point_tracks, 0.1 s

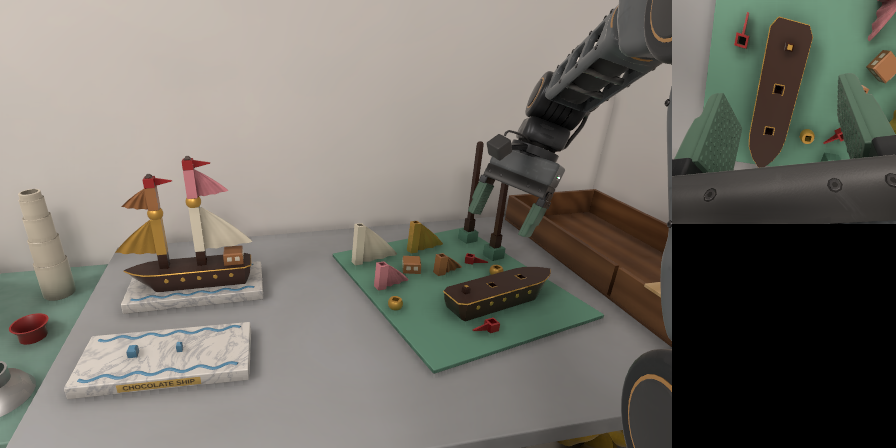R 260 -10 705, -36 90 23, -73 -43 54, 74. Base. Camera 1240, 0 -91 -41
0: (536.1, 144.2, 0.677)
1: (529.3, 229.4, 0.679)
2: (473.9, 204.2, 0.730)
base: (0.000, 0.000, 0.000)

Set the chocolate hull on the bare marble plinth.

0: (540.3, 167.2, 0.709)
1: (527.9, 247.4, 0.699)
2: (478.8, 221.6, 0.763)
